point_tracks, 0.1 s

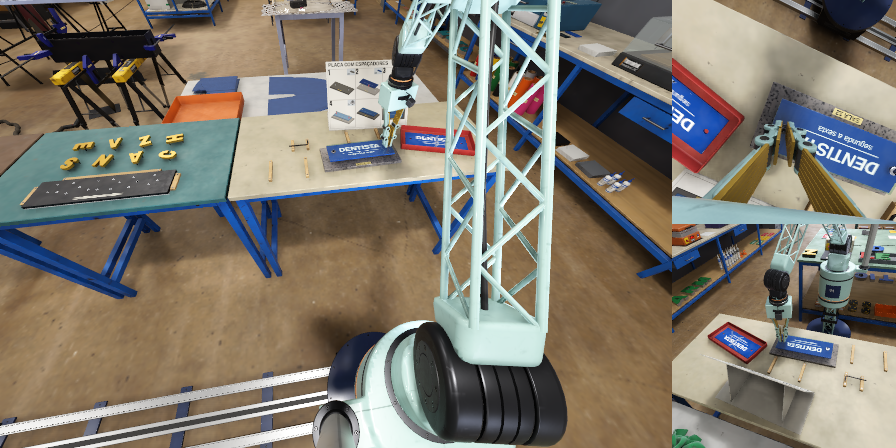R 235 -379 1023, 0 58 81, -91 33 -24, 8. Base. Camera 1565, 0 -58 -81
0: (392.0, 114.3, 0.926)
1: (389.1, 139.2, 1.027)
2: (383.8, 140.7, 1.020)
base: (0.000, 0.000, 0.000)

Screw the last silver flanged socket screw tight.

0: (391.3, 117.3, 0.937)
1: (388.5, 142.3, 1.035)
2: (383.3, 142.4, 1.034)
